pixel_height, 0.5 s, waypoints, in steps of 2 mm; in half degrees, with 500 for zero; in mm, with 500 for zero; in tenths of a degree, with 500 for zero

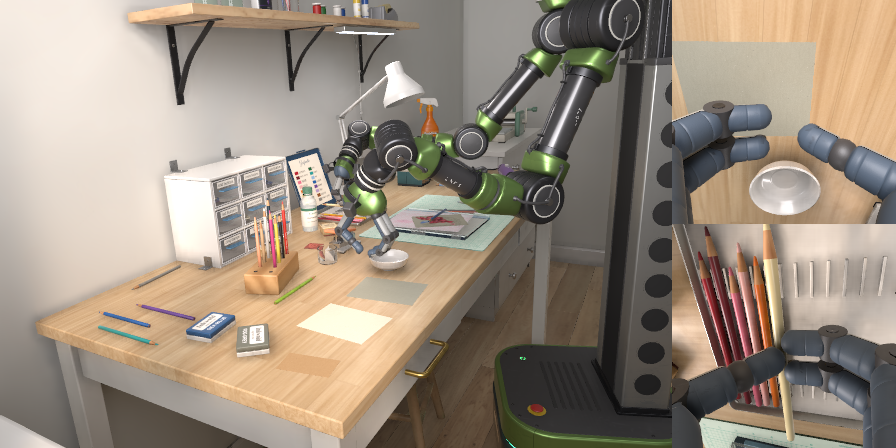R -4 414 1596, -13 97 -21, 50 24 83, 0, tips 0 -8 129, 12 7 130, -12 7 131. L 41 370 1028, 0 100 0, -86 0 51, 17, tips 0 18 129, 12 -16 131, -12 -16 131. Base. Camera 1188, -2 28 96, 100 6 0

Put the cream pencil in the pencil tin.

R341207384500500500500t500514490i500489493m500486490 L366253409500500500499t500500501i500500500m500500500 B500500500
